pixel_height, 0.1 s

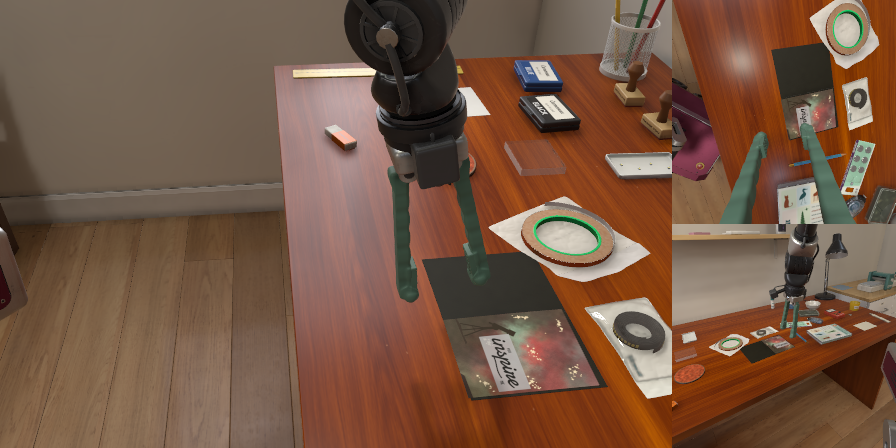R 101 424 491, 19 98 3, 97 -20 13, 50. Camera 539, 0 60 80, 100 -1 0

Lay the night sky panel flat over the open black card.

done
